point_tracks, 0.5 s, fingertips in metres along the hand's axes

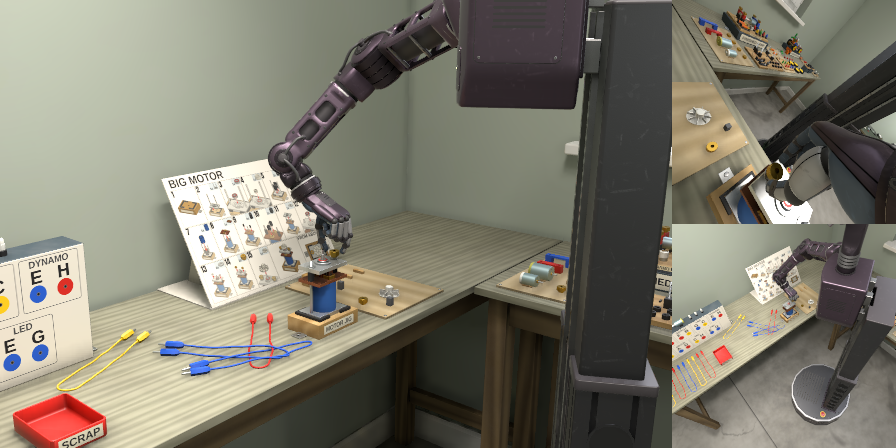R -4 47 1513, 0 96 27, 94 9 -34, 14, tips 13 21 105, 13 58 105, 6 36 59, -9 35 51, -18 34 46. Base. Camera 599, 0 -97 -26
0: (333.0, 188.0, 1.481)
1: (325.1, 245.6, 1.519)
2: (340.8, 247.3, 1.508)
3 thumb: (0.013, 0.021, 0.105)
4 index: (0.013, 0.058, 0.105)
5 middle: (0.006, 0.036, 0.059)
6 ring: (-0.009, 0.035, 0.051)
7 little: (-0.018, 0.034, 0.046)
base: (0.000, 0.000, 0.000)

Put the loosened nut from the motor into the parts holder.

0: (333.6, 188.3, 1.483)
1: (333.3, 244.4, 1.530)
2: (333.4, 249.4, 1.497)
5 middle: (0.005, 0.037, 0.062)
6 ring: (-0.009, 0.035, 0.055)
7 little: (-0.017, 0.033, 0.050)
